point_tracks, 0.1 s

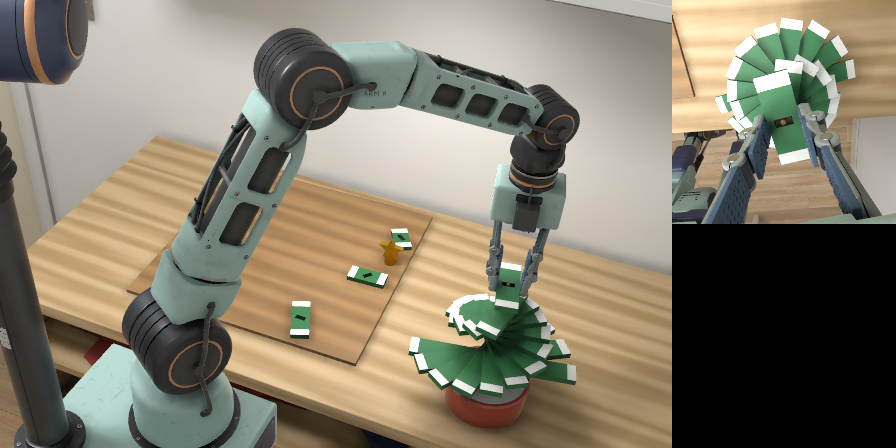R 262 82 1266, -4 79 61, 98 16 -15, 33. Base. Camera 1105, 4 -79 -61
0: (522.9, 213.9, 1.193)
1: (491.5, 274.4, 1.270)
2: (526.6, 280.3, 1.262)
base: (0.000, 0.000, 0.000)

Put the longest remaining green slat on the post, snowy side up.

0: (522.6, 215.6, 1.194)
1: (494.5, 276.4, 1.271)
2: (523.0, 281.3, 1.265)
